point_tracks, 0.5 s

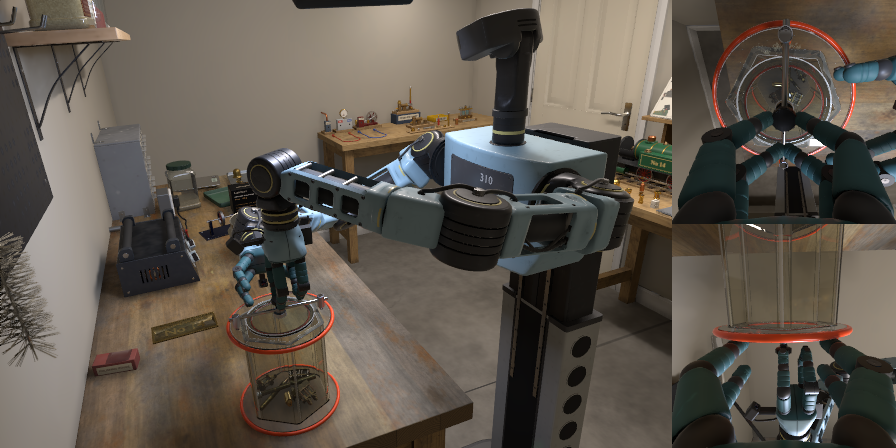R -119 118 886, 33 52 -79, 94 -18 28, 73, tips 18 -45 132, 19 45 131, -19 46 131, -19 -47 131. L -82 124 827, 6 92 38, -34 -34 88, 19, tips 19 17 130, 19 -17 130, -19 -5 126, -19 5 126. Base. Camera 642, -6 -92 -38
0: (257.6, 250.5, 0.980)
1: (245.8, 292.3, 0.873)
2: (295.2, 281.3, 0.899)
3: (0.018, -0.045, 0.132)
4: (0.019, 0.045, 0.131)
5: (-0.019, 0.046, 0.131)
6: (-0.019, -0.047, 0.131)
10: (281.0, 231.1, 0.781)
11: (285.1, 289.4, 0.844)
12: (290.7, 300.0, 0.810)
13: (0.019, 0.017, 0.130)
14: (0.019, -0.017, 0.130)
15: (-0.019, -0.005, 0.126)
16: (-0.019, 0.005, 0.126)
base: (0.000, 0.000, 0.000)

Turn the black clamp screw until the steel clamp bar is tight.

0: (257.5, 253.0, 0.981)
1: (244.4, 295.8, 0.873)
2: (296.1, 284.4, 0.901)
3: (0.019, -0.047, 0.131)
4: (0.019, 0.047, 0.131)
10: (275.8, 236.7, 0.762)
11: (288.8, 298.3, 0.816)
12: (278.1, 304.2, 0.801)
13: (0.019, -0.004, 0.121)
14: (0.019, 0.016, 0.112)
15: (-0.019, 0.013, 0.116)
16: (-0.019, -0.013, 0.115)
